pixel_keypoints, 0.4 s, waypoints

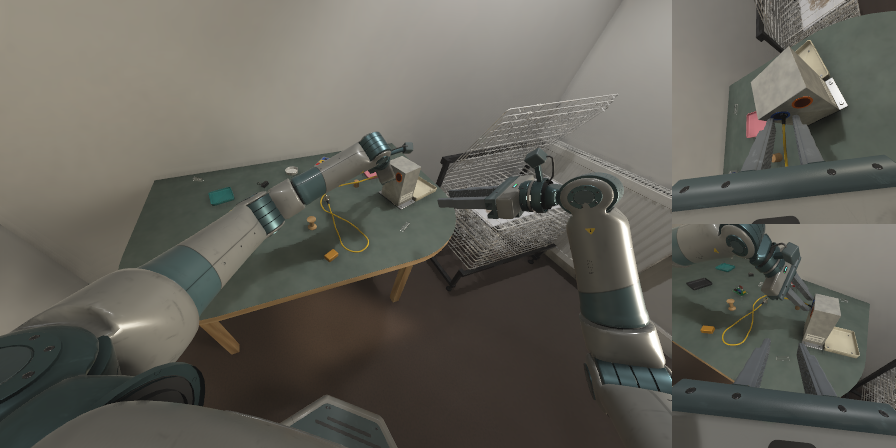R 306 -70 617, -55 -6 83, 75 -47 46, 46. L 187 -188 838, 34 2 94, 33 94 -14, 30. Base. Camera 593, 0 -70 -71

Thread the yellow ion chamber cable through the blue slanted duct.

R661458500 L501418532523441501519415506 B500500500
